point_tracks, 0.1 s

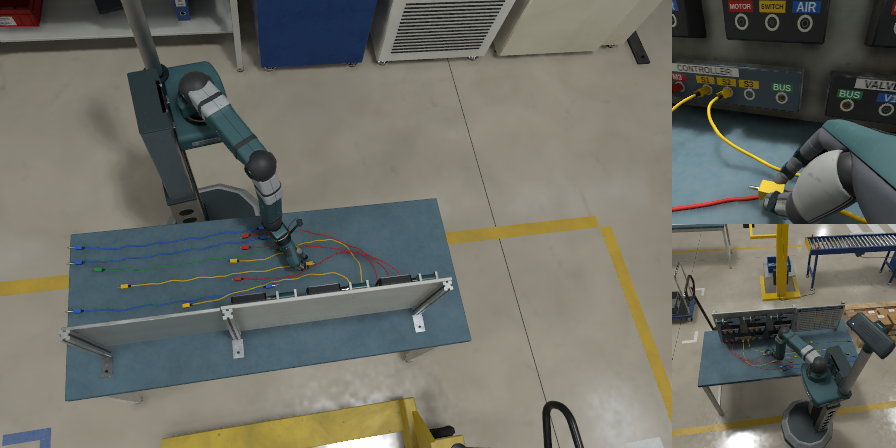R -114 155 1973, 54 33 78, 3 91 -41, 1, tips 15 35 124, 16 59 126, 6 44 70. Base. Camera 2802, 11 -37 -92
0: (287.8, 253.7, 1.880)
1: (306.2, 259.7, 1.978)
2: (306.3, 264.7, 1.969)
3: (0.015, 0.035, 0.124)
4: (0.016, 0.059, 0.126)
5: (0.006, 0.044, 0.070)
base: (0.000, 0.000, 0.000)

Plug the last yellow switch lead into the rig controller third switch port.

0: (288.0, 251.5, 1.856)
1: (306.6, 257.8, 1.953)
2: (306.7, 262.7, 1.945)
3: (0.016, 0.048, 0.120)
4: (0.018, 0.046, 0.121)
5: (0.006, 0.044, 0.067)
